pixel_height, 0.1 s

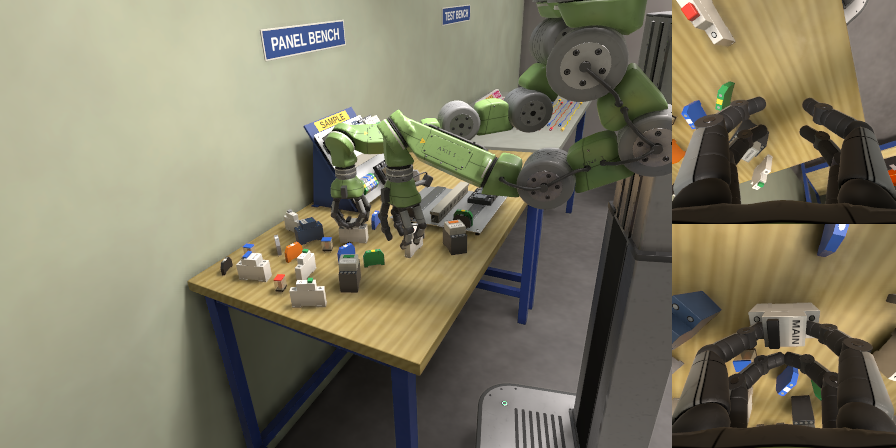R -13 549 1164, 0 100 0, 98 0 -22, 38, tips 18 -26 147, 18 28 147, -18 6 139, -18 -6 139. L 109 483 924, 0 100 0, 47 0 -88, 40, tips 18 28 147, 18 -28 146, -18 -28 146, -18 28 146. Base. Camera 614, -4 42 90, 99 10 0

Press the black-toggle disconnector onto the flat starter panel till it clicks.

R350222068500500500484t500545473i500441457m500466472r500534472 L401236131500500500501t500500500i500499500m500499500r500501500 B500500500
